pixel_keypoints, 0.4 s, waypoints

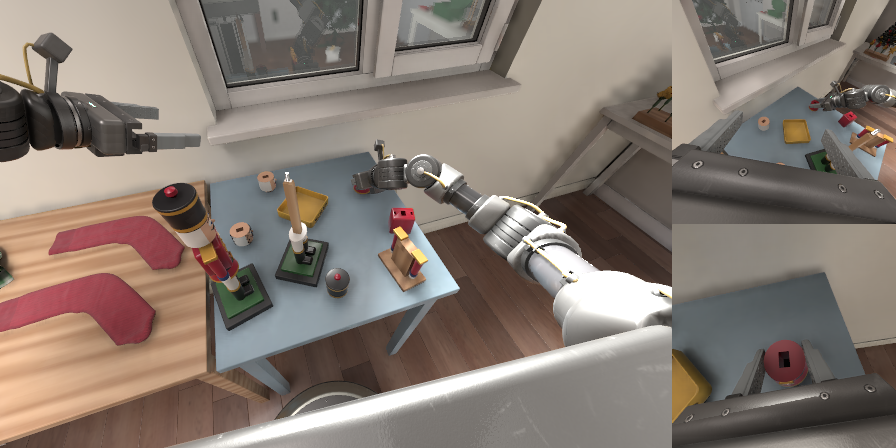R 85 -144 842, -26 -11 96, 93 -28 23, 49. L -289 -171 455, 49 -27 83, 80 51 -31, 110. Base. Camera 609, 0 -63 -78

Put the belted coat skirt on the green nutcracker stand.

R546398398516413403533403410 L245347496 B500500500
